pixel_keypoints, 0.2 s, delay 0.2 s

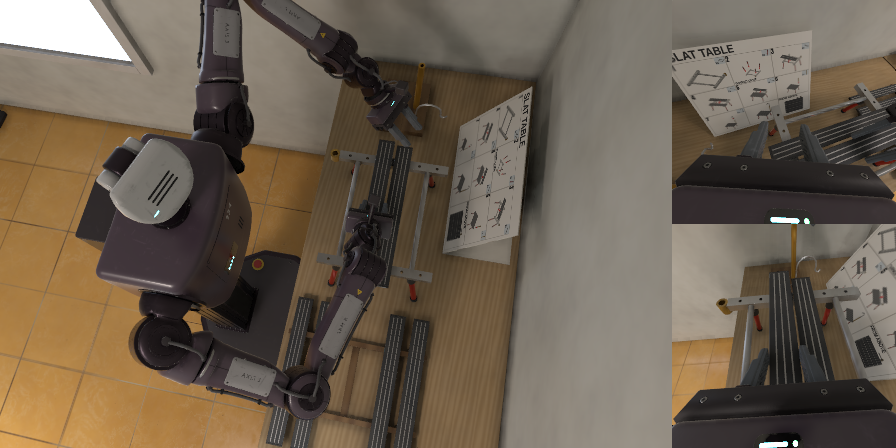R 100 -45 1401, 19 -45 87, 98 17 -12, 43. L 188 -226 1356, 63 59 50, -56 79 -23, 45. Base. Camera 1541, -6 -32 -95

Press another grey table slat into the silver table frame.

R532506509528473508548478509 L546314500567379500580350500 B500500500
